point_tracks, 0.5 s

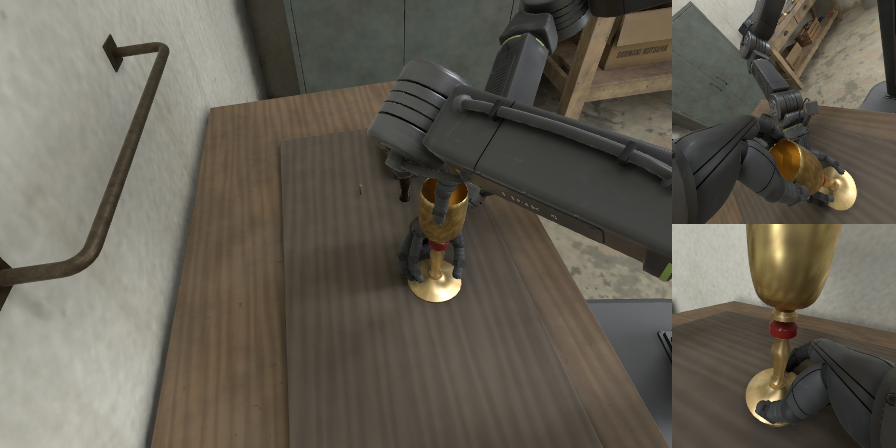R 150 73 654, 9 98 20, -99 11 -9, 48, tips 21 9 104, 20 65 106, 8 75 104, -8 36 48, -18 34 44. L 134 -34 530, 10 66 74, -37 72 -59, 54, tips 14 -5 105, 20 -71 105, 4 -71 105, -8 -36 48, -18 -35 43. Camera 1316, -10 -66 -74
0: (430.7, 192.8, 0.631)
1: (455.8, 268.7, 0.657)
2: (412.2, 273.9, 0.652)
3: (0.021, 0.009, 0.104)
4: (0.020, 0.065, 0.106)
5: (0.008, 0.075, 0.104)
6: (-0.008, 0.036, 0.048)
7: (-0.018, 0.034, 0.044)
10: (454.8, 111.5, 0.441)
11: (437.6, 216.5, 0.508)
12: (451.0, 175.6, 0.552)
13: (0.014, -0.005, 0.105)
14: (0.020, -0.071, 0.105)
15: (0.004, -0.071, 0.105)
16: (-0.008, -0.036, 0.048)
17: (-0.018, -0.035, 0.043)

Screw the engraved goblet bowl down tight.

0: (429.8, 198.4, 0.637)
1: (451.1, 273.5, 0.664)
2: (416.4, 277.9, 0.660)
3: (0.013, 0.018, 0.104)
4: (0.020, 0.066, 0.106)
5: (0.005, 0.067, 0.105)
6: (-0.008, 0.035, 0.051)
7: (-0.017, 0.033, 0.047)
10: (452.6, 112.8, 0.443)
11: (462.3, 217.6, 0.505)
12: (425.0, 177.5, 0.557)
13: (0.012, -0.003, 0.105)
14: (0.020, -0.076, 0.105)
15: (0.005, -0.076, 0.105)
16: (-0.008, -0.035, 0.052)
17: (-0.018, -0.034, 0.047)
